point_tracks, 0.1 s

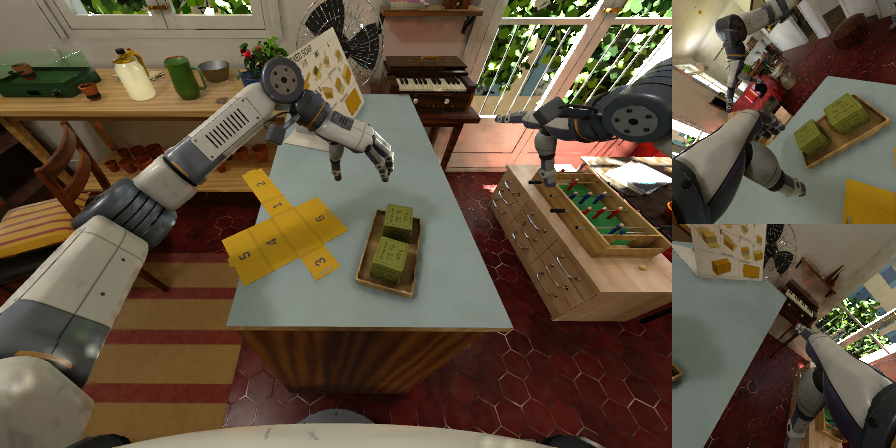R 363 -131 515, 0 52 85, 0 -85 52, 96, tips -19 -24 108, 27 145 95, 4 153 102, -17 145 97, -39 125 83. L 52 -103 533, 27 59 76, -93 -4 36, 88, tips 15 5 125, 21 -98 125, 4 -99 125, -12 -99 122, -28 -98 106. Base. Head 0 49. Camera 1342, 0 -66 -75
0: (556.6, 104.6, 0.413)
1: (523.8, 180.6, 0.485)
2: (503.0, 139.5, 0.546)
3: (-0.019, -0.024, 0.108)
4: (0.027, 0.145, 0.095)
5: (0.004, 0.153, 0.102)
6: (-0.017, 0.145, 0.097)
7: (-0.039, 0.125, 0.083)
10: (346.6, 123.6, 0.442)
11: (335.7, 174.7, 0.553)
12: (385.5, 173.5, 0.514)
13: (0.015, 0.005, 0.125)
14: (0.021, -0.098, 0.125)
15: (0.004, -0.099, 0.125)
16: (-0.012, -0.099, 0.122)
17: (-0.028, -0.098, 0.106)
base: (0.000, 0.000, 0.000)
head: (0.001, 0.849)

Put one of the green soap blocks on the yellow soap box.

0: (556.8, 104.5, 0.413)
1: (523.9, 180.6, 0.485)
2: (503.0, 139.4, 0.545)
4: (0.027, 0.146, 0.094)
10: (373.7, 125.9, 0.435)
11: (350.7, 178.1, 0.541)
12: (402.8, 180.9, 0.510)
13: (0.015, 0.004, 0.124)
17: (-0.028, -0.099, 0.106)
